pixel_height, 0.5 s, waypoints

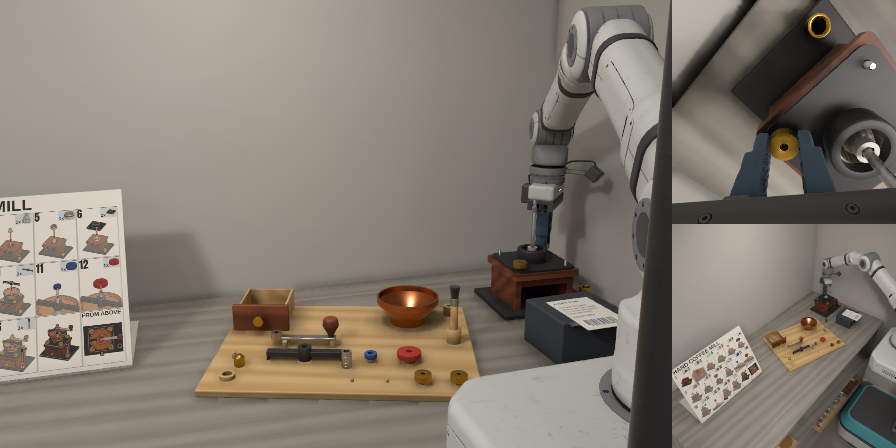R 398 381 1247, -3 100 -2, -48 -3 -88, 22. Base. Camera 488, -1 26 97, 100 3 0

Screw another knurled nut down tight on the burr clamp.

R542241108496605498515 B500500500
